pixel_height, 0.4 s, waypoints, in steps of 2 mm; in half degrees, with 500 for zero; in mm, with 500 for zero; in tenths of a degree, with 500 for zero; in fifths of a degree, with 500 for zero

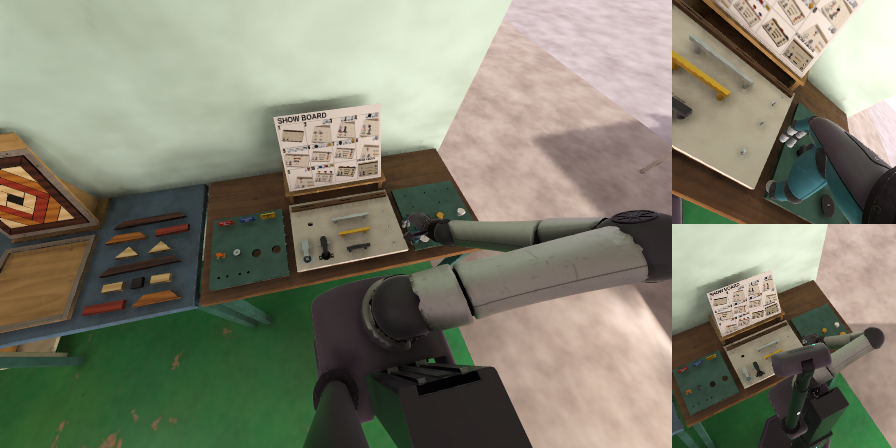R 284 794 415, 0 100 0, -20 0 98, 62, tips 15 8 124, 23 85 125, 6 85 125, -10 41 66, -21 39 60. Base. Head -12 60. Camera 1752, 0 87 50, 100 0 0

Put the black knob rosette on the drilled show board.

R447227469500500500499t500500500i500500500m500500500r500499500l500500500
